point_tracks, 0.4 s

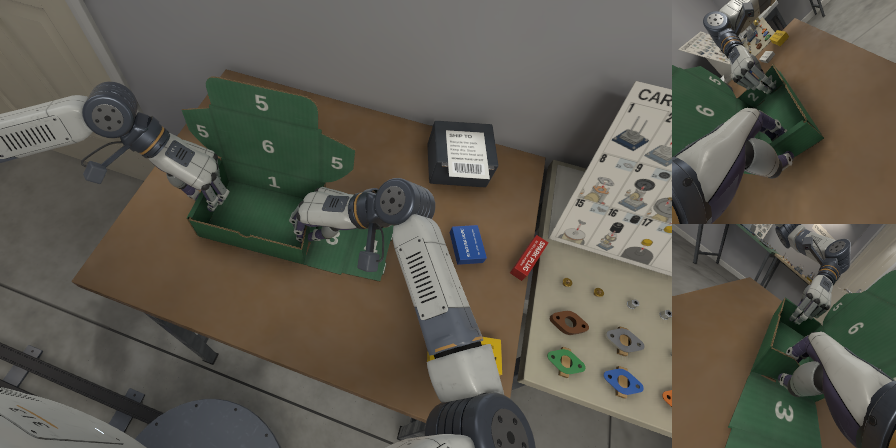R -50 25 774, -28 44 85, -90 -43 -8, 0, tips 10 44 123, 23 53 125, 6 57 126, -10 43 56, -22 42 50. L -249 -45 794, 2 49 87, -96 -24 16, 8, tips 15 -38 123, 23 -61 126, 6 -61 125, -10 -42 57, -22 -41 52. Camera 1513, 1 -49 -87
0: (324.7, 205.4, 0.671)
1: (312.8, 238.6, 0.774)
2: (303.0, 234.1, 0.773)
3: (0.010, 0.044, 0.123)
4: (0.023, 0.053, 0.125)
5: (0.006, 0.057, 0.126)
6: (-0.010, 0.043, 0.056)
7: (-0.022, 0.042, 0.050)
10: (182.7, 160.5, 0.690)
11: (197.8, 197.8, 0.796)
12: (210.9, 201.2, 0.792)
13: (0.015, -0.038, 0.123)
14: (0.023, -0.061, 0.126)
15: (0.006, -0.061, 0.125)
16: (-0.010, -0.042, 0.057)
17: (-0.022, -0.041, 0.052)

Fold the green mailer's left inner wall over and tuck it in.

0: (325.0, 205.9, 0.676)
1: (313.1, 239.4, 0.779)
2: (303.4, 234.9, 0.777)
3: (0.023, 0.074, 0.108)
4: (0.021, 0.038, 0.118)
5: (0.005, 0.038, 0.115)
6: (-0.011, 0.043, 0.056)
7: (-0.022, 0.042, 0.051)
10: (182.0, 158.6, 0.689)
11: (196.8, 196.9, 0.795)
12: (209.4, 200.1, 0.791)
13: (0.015, -0.037, 0.123)
14: (0.023, -0.058, 0.125)
15: (0.006, -0.060, 0.124)
16: (-0.010, -0.042, 0.059)
17: (-0.021, -0.040, 0.054)
